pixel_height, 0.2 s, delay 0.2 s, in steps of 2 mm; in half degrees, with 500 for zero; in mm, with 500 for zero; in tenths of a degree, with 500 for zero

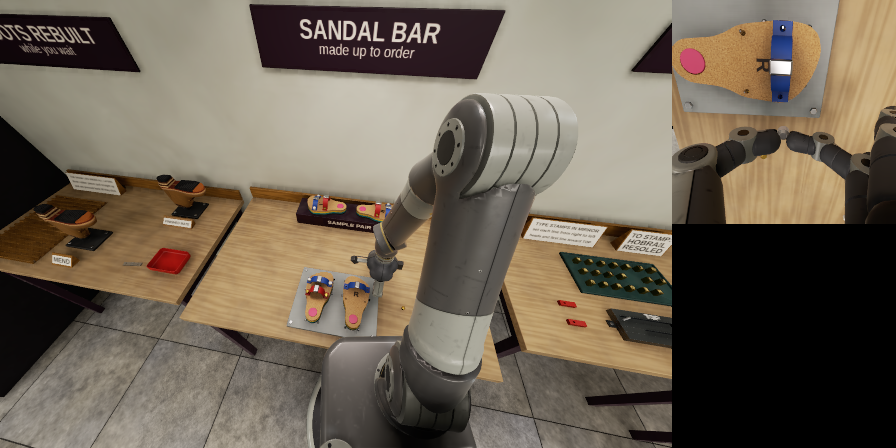R 151 770 377, 1 100 0, 18 0 98, 5, tips 0 -16 158, 30 110 169, 0 13 160, -30 106 171. Base. Camera 1702, 0 76 65, 100 0 0

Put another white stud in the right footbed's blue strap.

R369284456500500501495t500503499i500505496m500496498r500500500 B500500500
